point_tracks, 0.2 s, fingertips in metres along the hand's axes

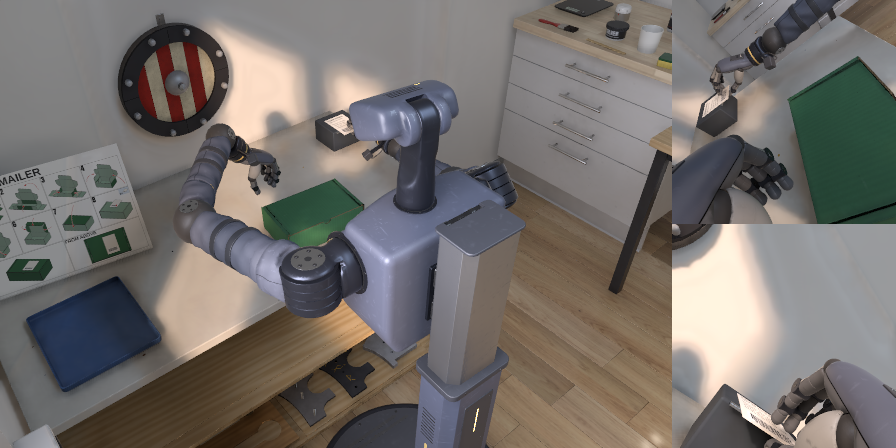R 55 -317 2054, -47 2 88, -35 -92 -16, 13, tips 15 33 124, 21 61 125, 4 62 125, -13 58 122, -27 60 110. L -195 -104 1708, 3 77 63, -72 46 -52, 36, tips 15 -22 124, 21 -73 125, 4 -72 125, -13 -73 122, -28 -75 110. Base. Camera 1143, -3 -77 -64
0: (370.5, 121.1, 1.948)
1: (353.4, 132.0, 2.057)
2: (349.9, 122.5, 2.051)
3 thumb: (0.015, 0.033, 0.124)
4 index: (0.021, 0.061, 0.125)
5 middle: (0.004, 0.062, 0.125)
6 ring: (-0.013, 0.058, 0.122)
7 little: (-0.027, 0.060, 0.110)
10: (259.5, 148.4, 1.632)
11: (256.1, 189.7, 1.694)
12: (271.9, 181.1, 1.723)
13 thumb: (0.015, -0.022, 0.124)
14 index: (0.021, -0.073, 0.125)
15 middle: (0.004, -0.072, 0.125)
16 ring: (-0.013, -0.073, 0.122)
17 little: (-0.028, -0.075, 0.110)
base: (0.000, 0.000, 0.000)

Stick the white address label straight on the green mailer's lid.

0: (370.5, 121.2, 1.948)
1: (353.0, 130.9, 2.056)
2: (350.3, 123.6, 2.052)
3 thumb: (0.015, 0.037, 0.124)
4 index: (0.021, 0.056, 0.125)
5 middle: (0.004, 0.058, 0.125)
6 ring: (-0.013, 0.052, 0.122)
7 little: (-0.027, 0.054, 0.110)
10: (259.5, 148.4, 1.632)
11: (256.1, 189.7, 1.694)
12: (272.0, 181.1, 1.723)
13 thumb: (0.015, -0.021, 0.124)
